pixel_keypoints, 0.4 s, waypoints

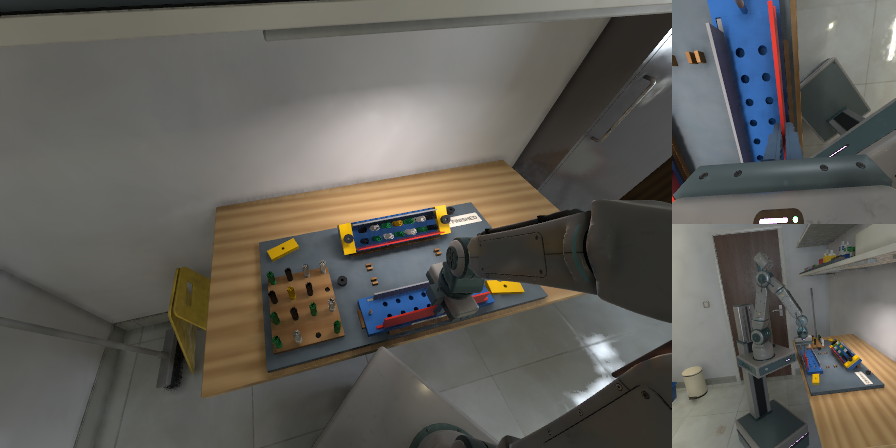R 243 200 599, 3 64 77, 23 74 -63, 4. Base. Head 40 50. Camera 671, 0 -64 -77

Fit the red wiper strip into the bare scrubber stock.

R616593518597621512600630520 B500500500
